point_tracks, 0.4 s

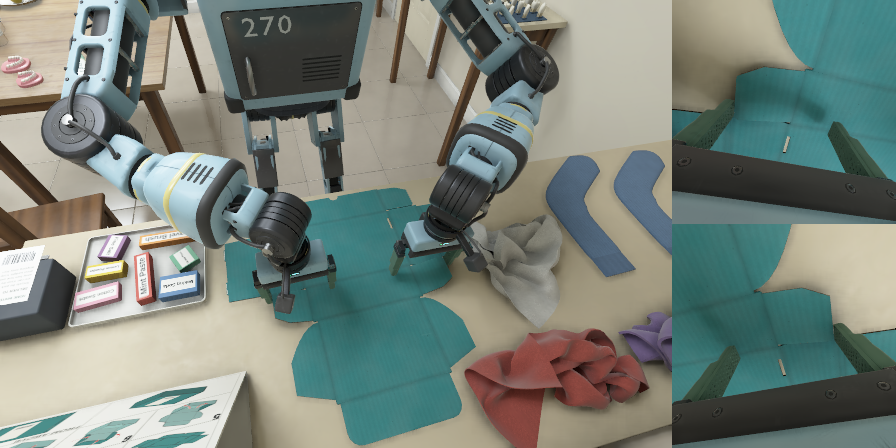R -68 123 649, 4 58 81, -97 21 -10, 110. L 172 79 689, -8 60 80, -97 15 -21, 110. Base. Camera 627, 2 -59 -80
0: (289.5, 256.0, 0.551)
1: (332.4, 280.2, 0.655)
2: (264.8, 296.2, 0.642)
10: (440.2, 227.0, 0.593)
11: (390.5, 268.0, 0.675)
12: (449.7, 256.9, 0.702)
base: (0.000, 0.000, 0.000)

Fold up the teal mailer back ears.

0: (284.3, 254.7, 0.545)
1: (330.1, 278.4, 0.648)
2: (262.1, 295.4, 0.637)
10: (445.6, 224.0, 0.589)
11: (393.4, 265.5, 0.668)
12: (452.4, 255.4, 0.699)
